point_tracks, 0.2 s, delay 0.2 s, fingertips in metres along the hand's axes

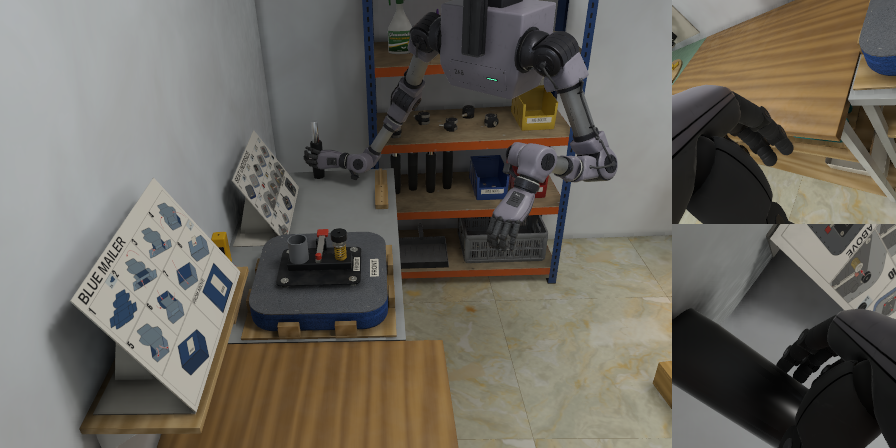R -79 -284 2466, -45 -45 77, -89 29 -35, 72, tips 15 5 125, 24 91 126, 5 93 125, -15 93 122, -37 92 108. L 443 36 1570, 7 85 53, 74 -40 54, 60, tips 15 -9 125, 24 -85 126, 5 -85 125, -14 -85 122, -36 -85 110. Base. Camera 1143, -7 -85 -52
0: (328.8, 165.5, 2.373)
1: (325.9, 151.9, 2.482)
2: (306.0, 157.6, 2.450)
3 thumb: (0.015, 0.005, 0.125)
4 index: (0.024, 0.091, 0.126)
5 middle: (0.005, 0.093, 0.125)
6 ring: (-0.015, 0.093, 0.122)
7 little: (-0.037, 0.092, 0.108)
10: (505.9, 197.4, 1.507)
11: (511.0, 230.6, 1.592)
12: (493.2, 243.1, 1.548)
13 thumb: (0.015, -0.009, 0.125)
14 index: (0.024, -0.085, 0.126)
15 middle: (0.005, -0.085, 0.125)
16 ring: (-0.014, -0.085, 0.122)
17 little: (-0.036, -0.085, 0.110)
base: (0.000, 0.000, 0.000)

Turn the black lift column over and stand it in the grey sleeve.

0: (324.0, 162.5, 2.409)
1: (321.8, 149.2, 2.518)
2: (301.3, 155.0, 2.485)
3 thumb: (0.015, 0.001, 0.124)
4 index: (0.025, 0.092, 0.125)
6 ring: (-0.015, 0.092, 0.122)
7 little: (-0.037, 0.090, 0.108)
10: (505.9, 197.3, 1.506)
11: (511.0, 230.6, 1.591)
12: (493.3, 243.0, 1.548)
13 thumb: (0.015, -0.010, 0.124)
14 index: (0.024, -0.084, 0.126)
16 ring: (-0.014, -0.084, 0.122)
